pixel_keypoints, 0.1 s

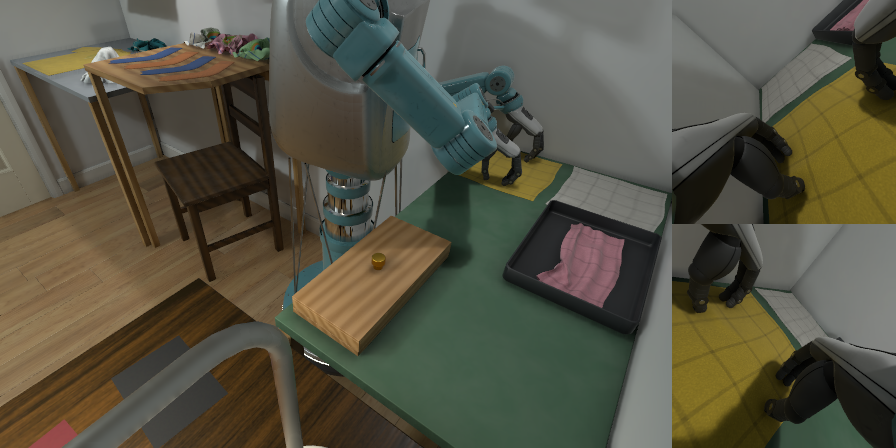R 428 -124 1051, 1 80 60, 91 24 -34, 31, tips 15 22 124, 21 68 125, 5 69 125. L 535 -200 1151, 0 80 60, -87 -29 39, 34, tips 15 -19 125, 21 -68 126, 4 -68 125. Base. Camera 552, -1 -80 -60

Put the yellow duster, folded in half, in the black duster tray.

R670368501651428500668433502t501508498i499496499m500498499 L693338501675395498689399503t501483496i500507498m500503499 B500500500
